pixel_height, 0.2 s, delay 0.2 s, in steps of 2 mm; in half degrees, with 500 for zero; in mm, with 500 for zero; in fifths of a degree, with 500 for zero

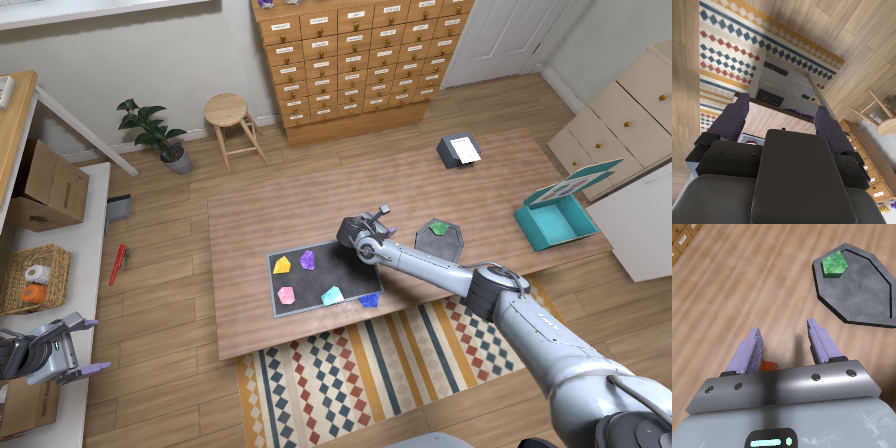R 165 815 362, 59 69 42, 67 -12 -74, 63. L -552 663 -9, 3 99 11, -52 -8 85, 94. Head -13 66. Camera 1757, 0 91 41, 100 0 0

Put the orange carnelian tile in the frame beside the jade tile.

R366225466495486500500 L093345547500500500500
